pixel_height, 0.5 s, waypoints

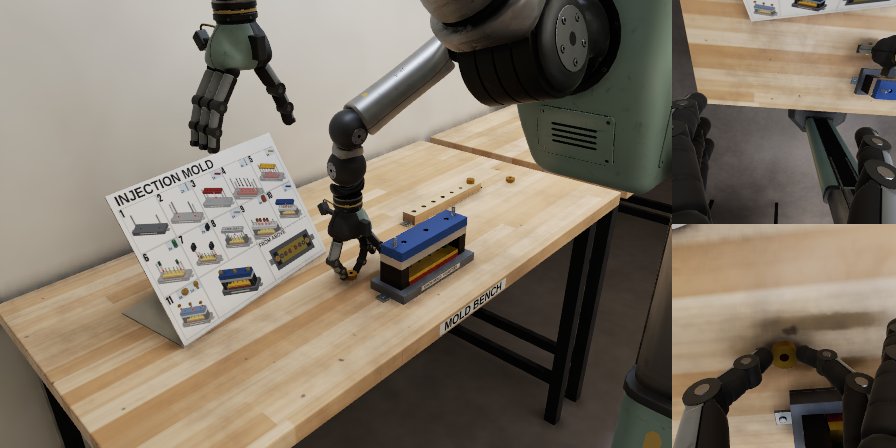R 6 634 1047, 0 100 0, 74 0 68, 19, tips 0 -19 145, 23 91 139, 0 18 146, -23 92 138. L -138 243 813, 0 100 0, 73 0 69, 126, tips 0 76 145, 23 -74 147, 0 -74 147, -23 -74 147. Base. Camera 655, -2 45 89, 100 4 0

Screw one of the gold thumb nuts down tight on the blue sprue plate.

R353243085500485500485t500508497i500495503m500489496r500491505 L247125413500500500500 B500499500
